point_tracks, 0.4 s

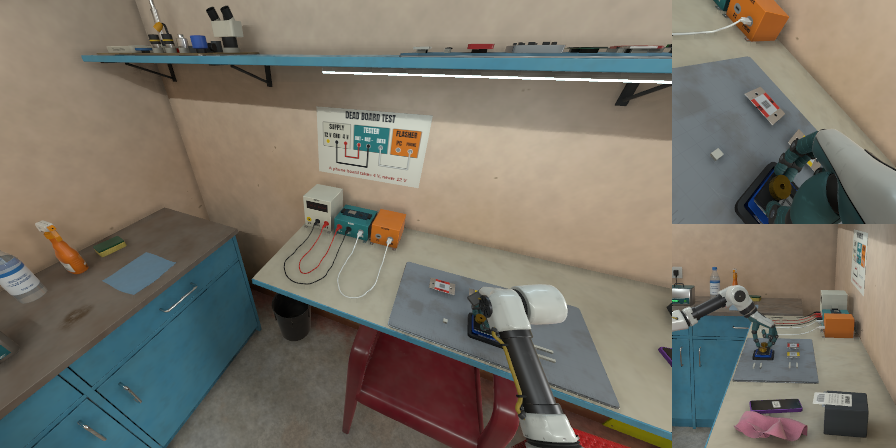R 394 257 690, 1 83 56, 16 -56 82, 28, tips 15 25 124, 23 68 125, 7 68 125, -10 40 64, -21 39 58. Base. Camera 653, 0 -83 -56
0: (495.4, 287.5, 0.623)
1: (483.1, 325.6, 0.671)
2: (477.7, 310.4, 0.710)
3: (0.015, 0.025, 0.124)
4: (0.023, 0.068, 0.125)
5: (0.007, 0.068, 0.125)
6: (-0.010, 0.040, 0.064)
7: (-0.021, 0.039, 0.058)
base: (0.000, 0.000, 0.000)

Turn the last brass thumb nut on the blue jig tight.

0: (496.6, 287.8, 0.622)
1: (489.7, 324.3, 0.674)
2: (472.2, 312.1, 0.705)
6: (-0.010, 0.040, 0.066)
7: (-0.021, 0.039, 0.060)
